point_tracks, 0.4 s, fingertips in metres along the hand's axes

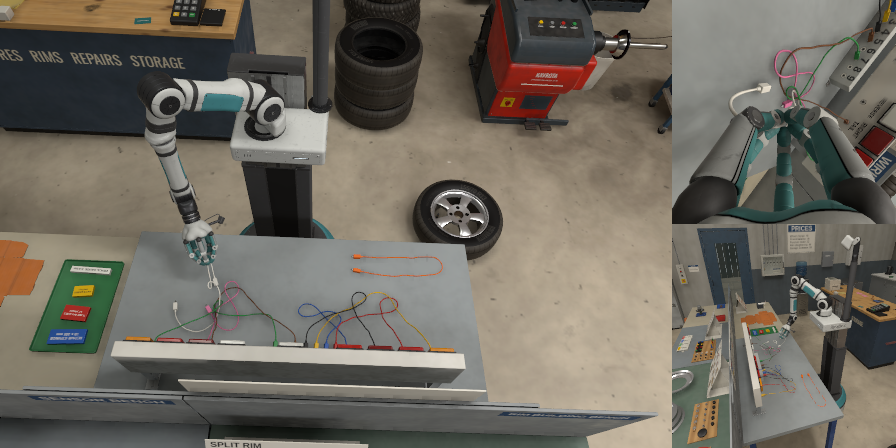R -461 129 1602, 25 93 27, -29 33 -90, 9, tips 0 -12 147, 12 -4 147, 7 10 147, -8 10 147, -12 -4 147. Base. Camera 2393, 4 -54 -84
0: (194.5, 228.0, 1.570)
1: (208.0, 257.5, 1.615)
2: (203.5, 260.9, 1.589)
3 thumb: (0.000, -0.012, 0.147)
4 index: (0.012, -0.004, 0.147)
5 middle: (0.007, 0.010, 0.147)
6 ring: (-0.008, 0.010, 0.147)
7 little: (-0.012, -0.004, 0.147)
base: (0.000, 0.000, 0.000)

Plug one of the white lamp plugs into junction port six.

0: (209.2, 224.3, 1.579)
1: (222.0, 253.9, 1.624)
2: (218.0, 257.0, 1.599)
3 thumb: (0.000, -0.013, 0.147)
6 ring: (-0.007, 0.010, 0.146)
